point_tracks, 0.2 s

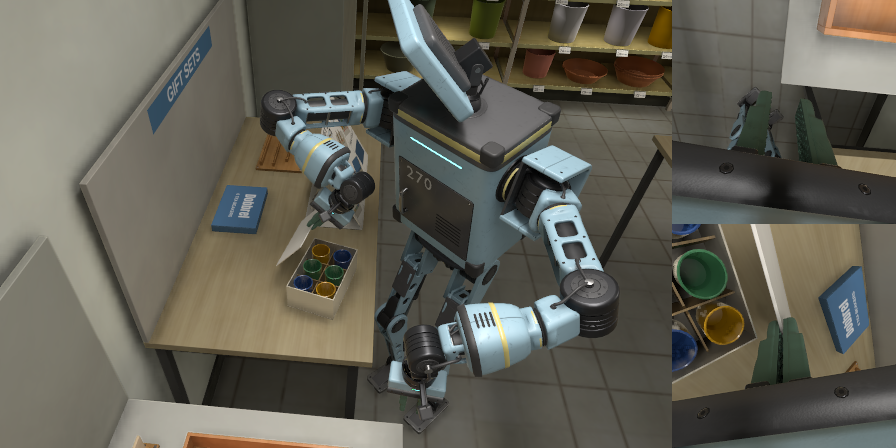R -66 0 1433, -58 44 68, -75 -62 -23, 2. L 160 388 1076, -2 74 67, -98 -15 14, 24. Base. Camera 1162, 2 -74 -67
0: (336.5, 203.1, 1.352)
1: (314.7, 225.4, 1.436)
2: (308.9, 220.6, 1.431)
10: (417.2, 374.4, 0.995)
11: (399.9, 402.7, 1.079)
12: (420.4, 406.9, 1.072)
base: (0.000, 0.000, 0.000)

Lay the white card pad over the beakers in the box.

0: (353.7, 217.1, 1.323)
1: (326.6, 236.1, 1.404)
2: (321.6, 231.3, 1.398)
10: (417.4, 374.1, 0.994)
11: (399.9, 402.5, 1.077)
12: (420.4, 406.7, 1.071)
